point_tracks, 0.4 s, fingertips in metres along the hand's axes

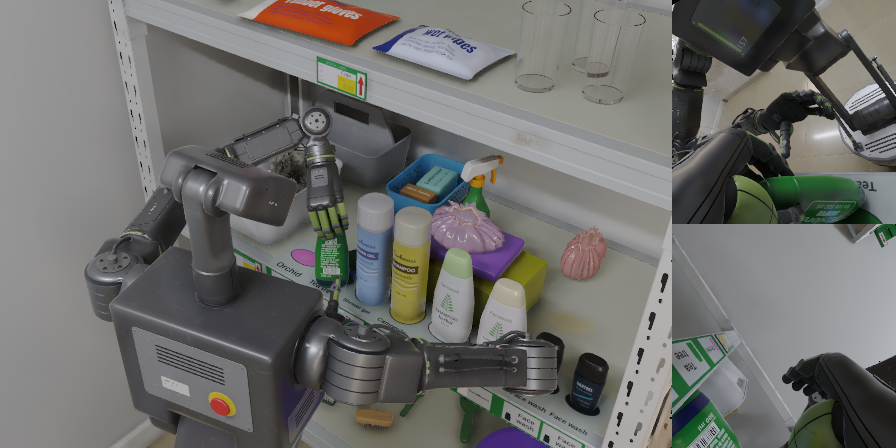R -50 132 1526, -9 -76 64, -97 22 12, 90, tips 15 -6 125, 21 99 126, 4 99 126, -12 100 122, -27 99 105. L -17 10 1565, 25 80 55, 10 -59 80, 23, tips 16 -27 124, 21 -66 125, 4 -66 125, -13 -62 122, -27 -62 109. Base. Camera 1065, -1 -81 -58
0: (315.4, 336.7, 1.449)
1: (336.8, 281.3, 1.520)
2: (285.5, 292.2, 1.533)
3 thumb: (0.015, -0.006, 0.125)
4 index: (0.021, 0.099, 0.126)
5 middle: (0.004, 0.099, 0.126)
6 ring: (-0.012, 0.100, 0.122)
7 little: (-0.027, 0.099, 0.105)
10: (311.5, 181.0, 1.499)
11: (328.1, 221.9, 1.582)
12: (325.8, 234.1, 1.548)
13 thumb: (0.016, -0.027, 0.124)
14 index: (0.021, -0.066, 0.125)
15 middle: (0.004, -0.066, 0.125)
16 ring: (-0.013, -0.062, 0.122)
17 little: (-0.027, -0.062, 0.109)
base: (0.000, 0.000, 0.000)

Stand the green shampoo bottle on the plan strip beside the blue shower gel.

0: (315.4, 336.8, 1.449)
1: (336.7, 281.3, 1.520)
2: (285.4, 292.3, 1.532)
4 index: (0.021, 0.098, 0.126)
6 ring: (-0.012, 0.099, 0.122)
10: (311.2, 170.6, 1.484)
11: (327.7, 214.4, 1.561)
12: (326.1, 222.5, 1.538)
13 thumb: (0.019, -0.060, 0.110)
14 index: (0.020, -0.045, 0.118)
15 middle: (0.005, -0.055, 0.121)
16 ring: (-0.012, -0.057, 0.120)
